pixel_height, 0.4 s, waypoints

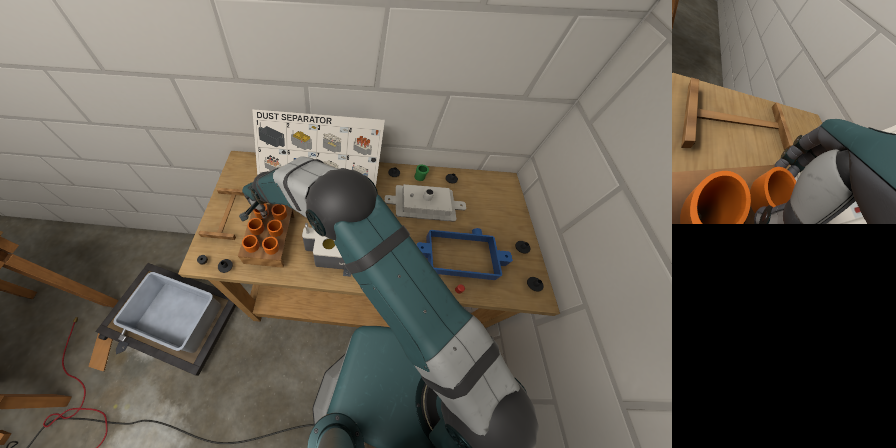R -249 741 516, 0 100 0, -63 0 78, 42, tips 15 17 125, 21 74 126, 4 74 126. Base. Head 21 58. Camera 826, 0 85 53, 100 0 0

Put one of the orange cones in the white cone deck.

R257206094500500500482t501517497i500490498m500496498 B500500500
